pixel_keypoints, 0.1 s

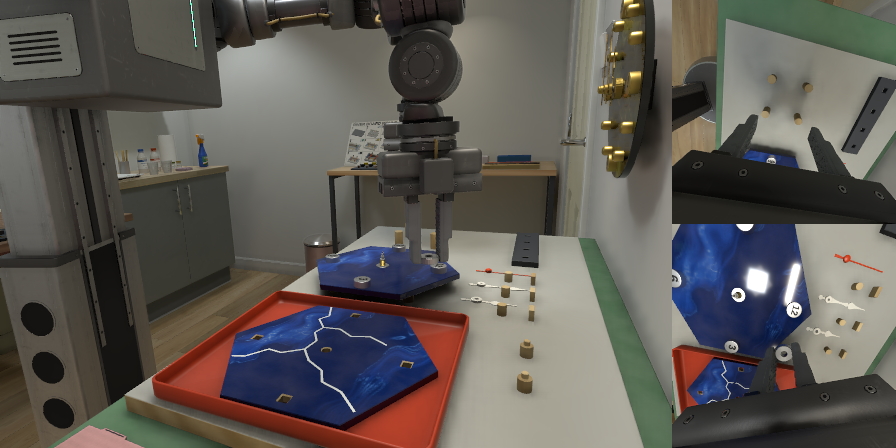R 112 33 503, 6 97 22, 100 -7 3, 21. L 148 -61 750, 5 97 22, 90 5 -43, 70. Base. Camera 234, -5 -97 -22

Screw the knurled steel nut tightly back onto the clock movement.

R573390559567533551580530563 L580346500 B500500500
